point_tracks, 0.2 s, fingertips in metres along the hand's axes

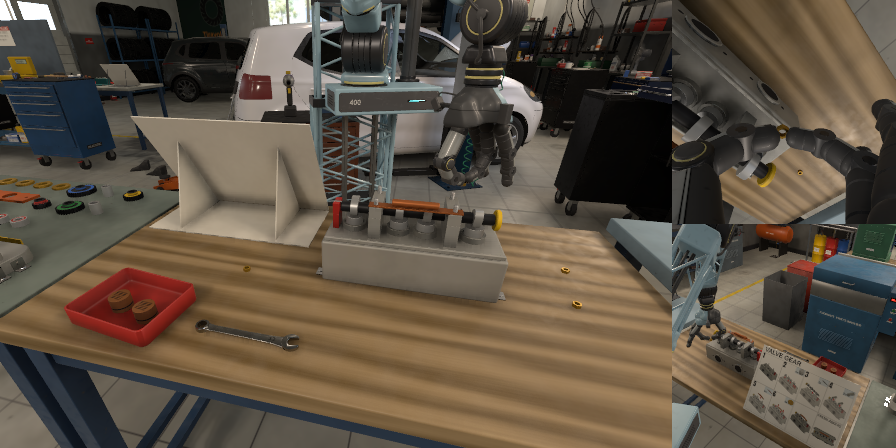R 253 -84 646, 0 89 45, 87 -23 44, 5, tips 0 -16 159, 30 100 174, 0 12 160, -30 96 176. Base. Camera 394, 0 -88 -47
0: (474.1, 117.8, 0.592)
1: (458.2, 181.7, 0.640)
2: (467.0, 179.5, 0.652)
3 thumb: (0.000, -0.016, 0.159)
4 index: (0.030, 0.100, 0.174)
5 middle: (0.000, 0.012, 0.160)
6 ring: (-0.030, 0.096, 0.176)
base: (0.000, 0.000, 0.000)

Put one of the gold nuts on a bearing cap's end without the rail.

0: (471.4, 107.2, 0.558)
1: (457.4, 175.6, 0.607)
2: (462.2, 173.0, 0.619)
3 thumb: (0.000, -0.003, 0.150)
4 index: (0.030, 0.095, 0.176)
5 middle: (0.000, -0.009, 0.147)
6 ring: (-0.030, 0.095, 0.176)
